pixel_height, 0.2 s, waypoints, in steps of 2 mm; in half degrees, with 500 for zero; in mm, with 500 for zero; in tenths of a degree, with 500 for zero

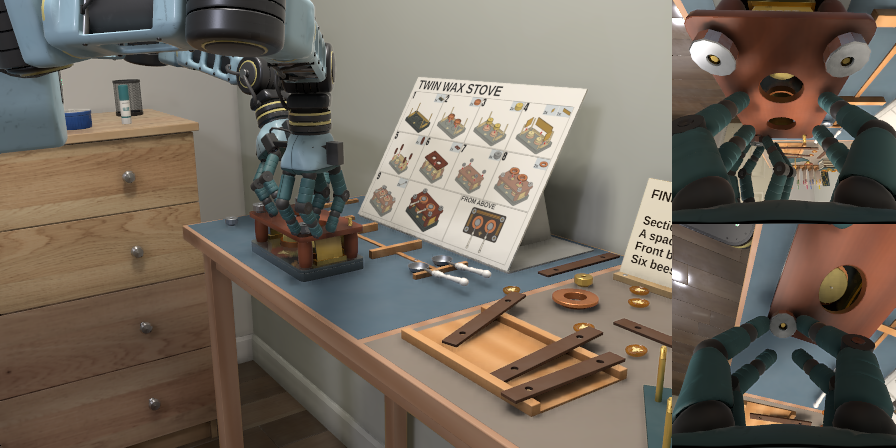R -40 273 975, 0 100 0, 62 0 79, 21, tips 18 -19 131, 19 18 131, -19 16 131, -19 -15 130. L -69 268 1093, 25 88 -41, 86 0 51, 61, tips 19 38 131, 19 -39 130, -19 -38 131, -19 38 131. Base. Camera 1179, -1 27 96, 100 3 0

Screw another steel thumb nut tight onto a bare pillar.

R308225452500556500482t500517493i500475488m500479489r500521489 L298208449500500500502t501502501i500499501m500500500r500501500 B500500500
